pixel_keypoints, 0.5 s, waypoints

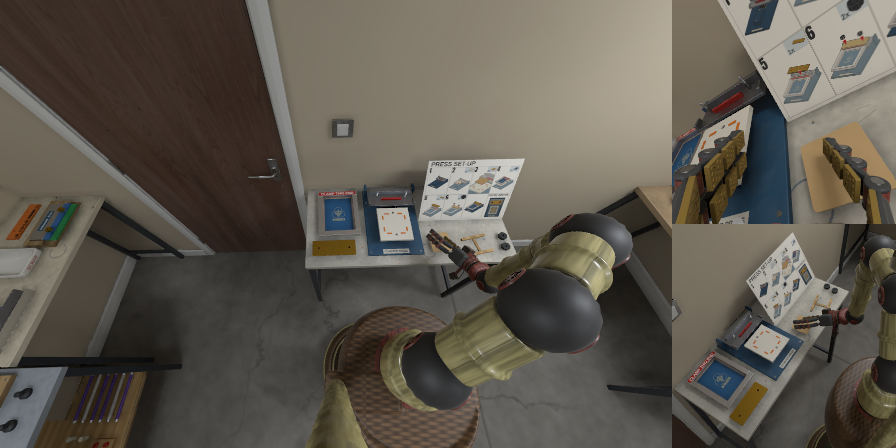R 453 58 1062, -29 -51 81, 86 24 45, 88. Base. Camera 1898, 0 -49 -87

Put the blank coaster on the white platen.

R624536502594518529620517500 B500500500
